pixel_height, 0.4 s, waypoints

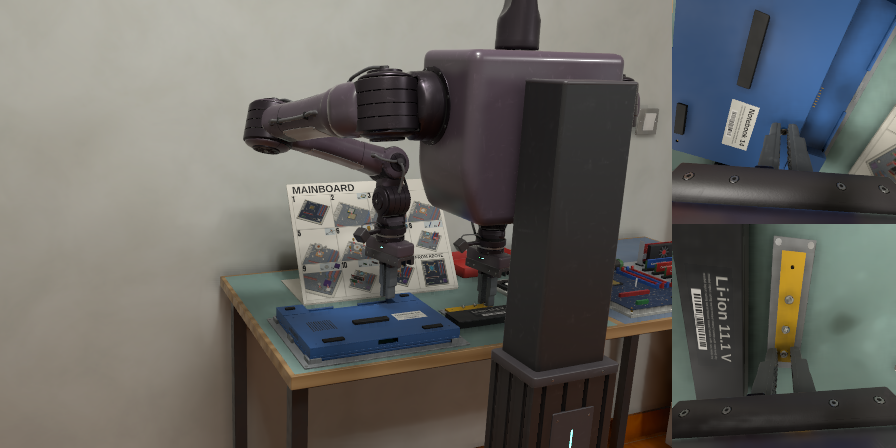R 371 551 1521, 0 100 0, -53 0 85, 14. L 126 500 1417, 0 100 0, -59 0 81, 7. Base. Camera 570, 1 24 97, 100 -2 0

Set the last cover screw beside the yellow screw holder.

R485295029 L416287070500500500493 B500500500
